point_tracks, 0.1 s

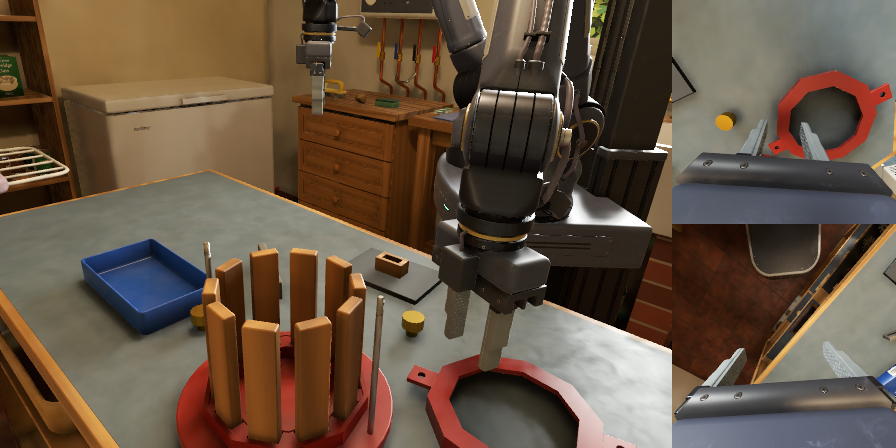R -36 -249 973, -3 92 40, -1 40 -92, 110. L 144 125 500, -4 92 39, 42 37 -83, 46. Base. Camera 1180, 3 -92 -40
0: (318.5, 40.1, 0.925)
1: (319.0, 97.6, 1.032)
2: (316.2, 107.8, 0.913)
10: (489.3, 237.9, 0.453)
11: (492.2, 359.3, 0.473)
12: (451.3, 323.3, 0.528)
base: (0.000, 0.000, 0.000)

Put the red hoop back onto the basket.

0: (318.3, 40.2, 0.925)
1: (318.8, 97.7, 1.032)
2: (315.9, 107.9, 0.913)
10: (484.2, 262.4, 0.465)
11: (487.3, 379.8, 0.485)
12: (447.8, 342.5, 0.539)
